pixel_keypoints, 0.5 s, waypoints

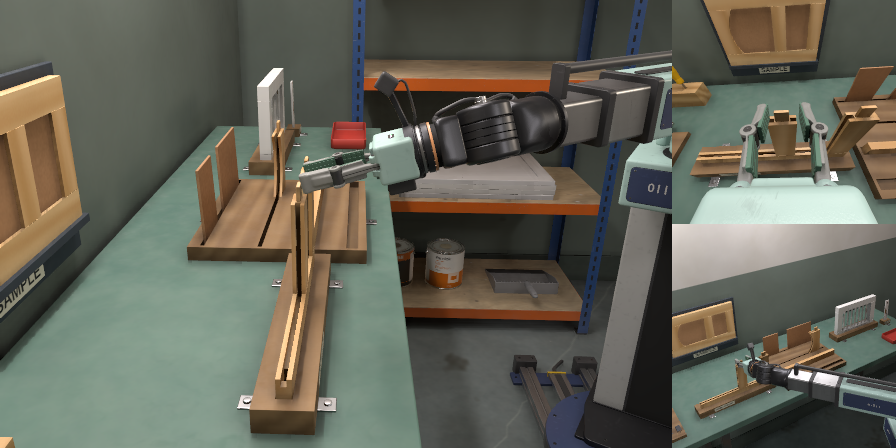R -29 -63 817, -96 22 15, 6 -37 93, 39. Base. Camera 441, 0 -93 -38

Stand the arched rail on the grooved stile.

R542298573463355609479354601 B500500500
